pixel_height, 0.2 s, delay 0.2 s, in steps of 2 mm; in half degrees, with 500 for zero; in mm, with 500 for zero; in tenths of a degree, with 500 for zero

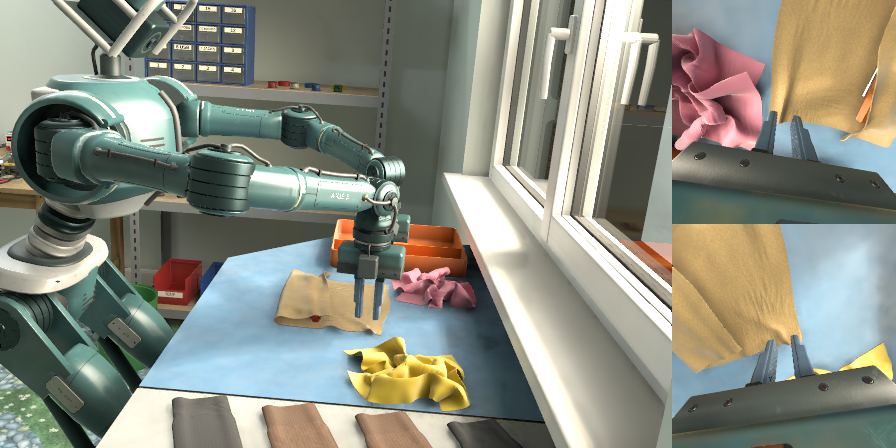R 83 464 1071, 1 100 1, 98 -1 -21, 20. L 115 465 1280, 1 100 0, -99 1 14, 20. Base. Camera 1242, 2 28 96, 100 -6 0

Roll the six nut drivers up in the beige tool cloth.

R362299398500500500513 L373262398499500501514 B500500500
